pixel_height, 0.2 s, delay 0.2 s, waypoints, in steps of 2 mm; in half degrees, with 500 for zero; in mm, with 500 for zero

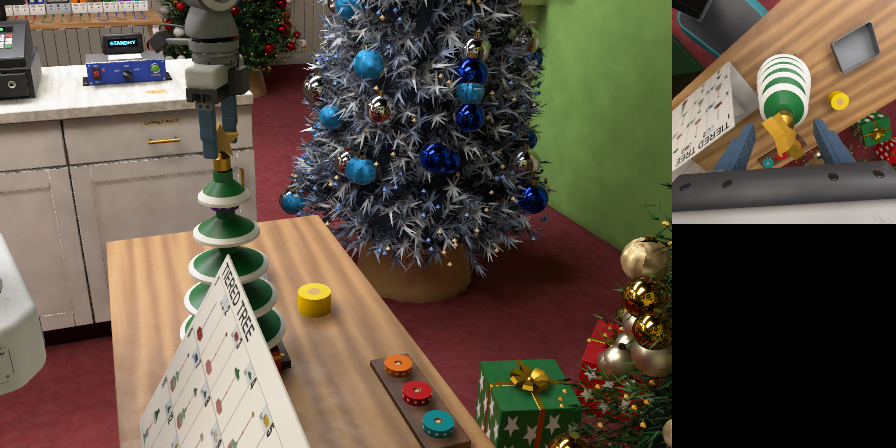R -171 316 989, 0 100 0, 23 0 97, 67. Camera 1429, 0 41 91, 100 0 0

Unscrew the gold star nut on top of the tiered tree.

R219142556500604500500
